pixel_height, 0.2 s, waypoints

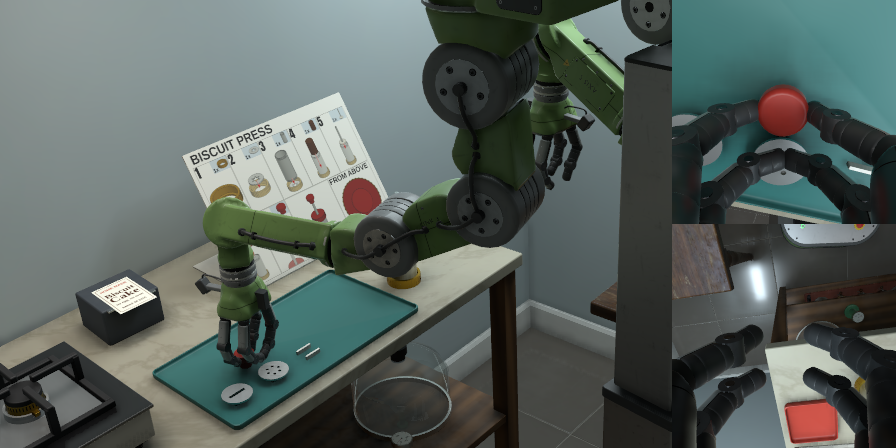R 312 727 1558, 0 100 2, -79 1 -61, 28, tips 18 -22 147, 18 22 147, -18 22 147, -18 -22 147. L -237 911 1345, 0 100 0, 50 0 87, 27, tips 18 20 146, 18 -23 147, -18 -4 140, -18 6 140. Base. Camera 947, -5 45 89, 99 10 0

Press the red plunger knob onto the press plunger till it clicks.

R538176220514502506501t500500500i500499500m500499500r500501500 L261332066500500500485t500469485i500545475m500523486r500477487 B500500500
